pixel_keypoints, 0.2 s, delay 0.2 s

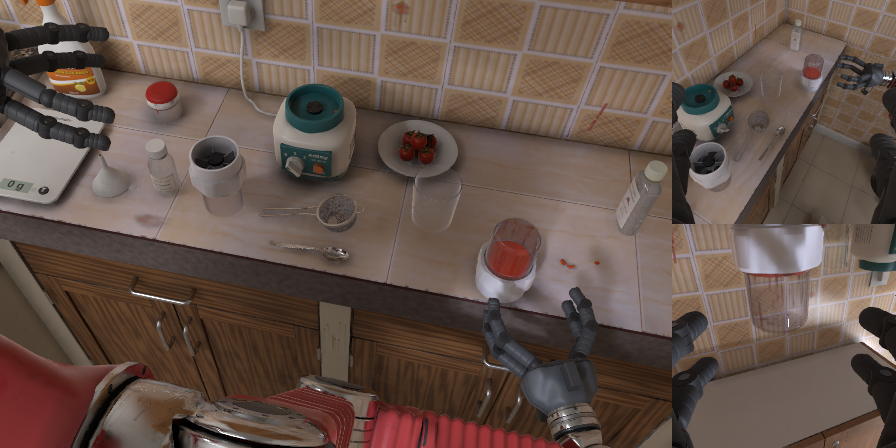R 276 118 908, -14 -81 57, -99 11 -9, 101, tips 18 -59 147, 18 58 147, -18 58 147, -18 -58 147. L -263 -153 712, 90 5 43, 26 74 -62, 126, tips 18 74 147, 18 -74 147, -18 -74 147, -18 74 147. Camera 1746, 0 -61 -79

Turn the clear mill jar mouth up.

R710675554719558548649571551t500506500i500492500m500492500r500508500 L143267500
